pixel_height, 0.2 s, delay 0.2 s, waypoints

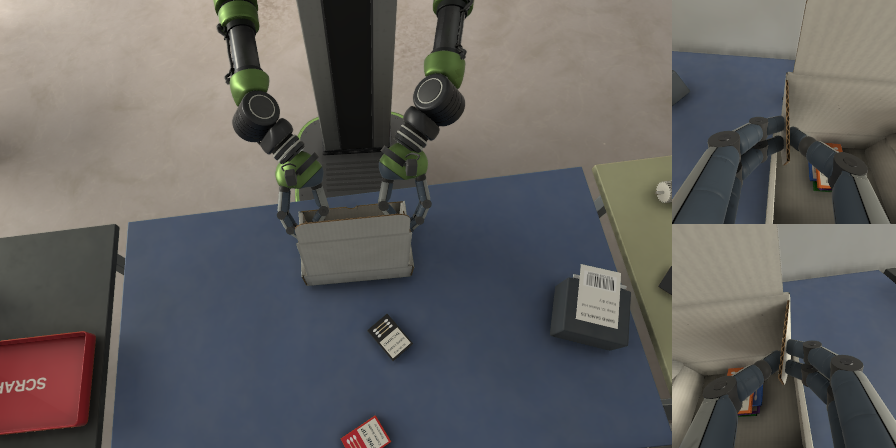R -126 843 327, 4 56 -83, -100 0 -5, 0, tips 0 -7 144, 12 9 146, -12 6 146. L 71 843 338, 4 56 -83, -100 0 -5, 0, tips 0 9 144, 12 -6 146, -12 -5 146. Base. Camera 1016, -7 92 37, 100 8 0

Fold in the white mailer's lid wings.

R304227167491495499500t500514493i500485493m500490495 L400218168491499499501t500487493i500513494m500508496 B500500500
